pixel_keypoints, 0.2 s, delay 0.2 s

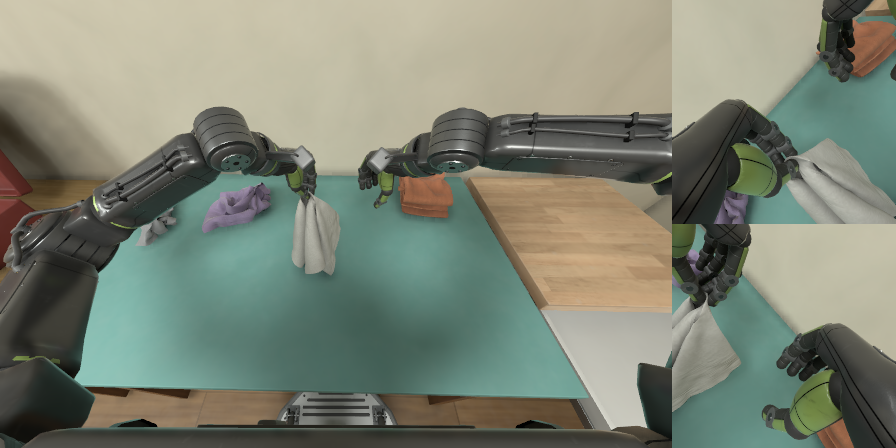R 79 -68 499, -13 59 79, -39 -77 51, 43, tips 15 18 124, 21 76 125, 4 75 126, -12 76 122, -27 78 109. L -65 -70 501, 13 60 79, -39 77 -51, 0, tips 18 -42 123, 21 -55 126, 4 -52 124, -13 -49 121, -27 -52 109. Base. Head 0 48. Camera 1370, 0 -67 -74

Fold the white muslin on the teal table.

R565379488546465487534435487t500500500i500500500m500500500r500500500l500500500 L454376478467453481472440488t500487495i499509497m500502499r500500500l500500500 B500500500 E501500
